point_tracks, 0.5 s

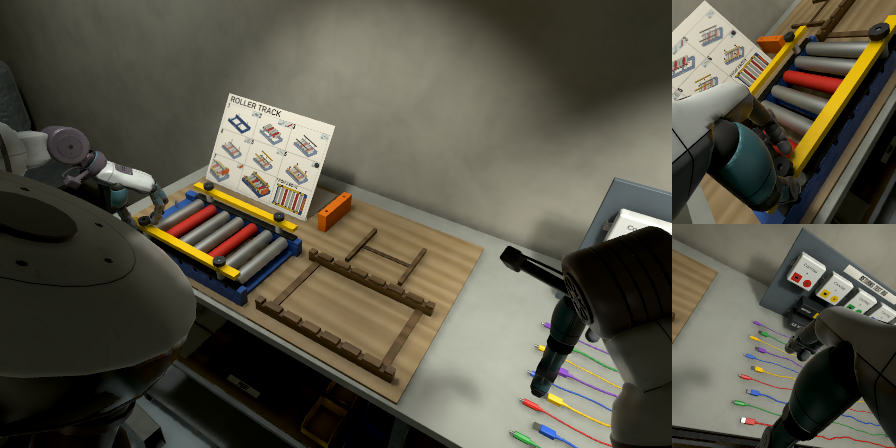R 314 177 595, -6 81 59, 72 -38 59, 119, tips 21 -14 152, 30 130 154, 6 130 155. L -490 -12 1101, -6 79 61, -88 25 -41, 32, tips 21 -32 153, 30 -83 154, 5 -85 155. Base. Camera 795, 6 -81 -59
0: (599.6, 289.1, 0.524)
1: (541.2, 381.7, 0.554)
2: (582.5, 325.5, 0.636)
3: (0.021, -0.014, 0.152)
4: (0.030, 0.130, 0.154)
5: (0.006, 0.130, 0.155)
10: (131.6, 178.0, 1.027)
11: (131.5, 220.8, 1.090)
12: (153.0, 215.7, 1.112)
13: (0.021, -0.032, 0.153)
14: (0.030, -0.083, 0.154)
15: (0.005, -0.085, 0.155)
base: (0.000, 0.000, 0.000)

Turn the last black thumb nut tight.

0: (599.7, 289.2, 0.524)
1: (541.3, 381.7, 0.554)
2: (582.5, 325.5, 0.636)
10: (136.4, 174.3, 1.043)
11: (135.2, 217.2, 1.104)
12: (157.7, 212.2, 1.126)
13: (0.021, -0.030, 0.153)
14: (0.030, -0.085, 0.154)
15: (0.006, -0.087, 0.155)
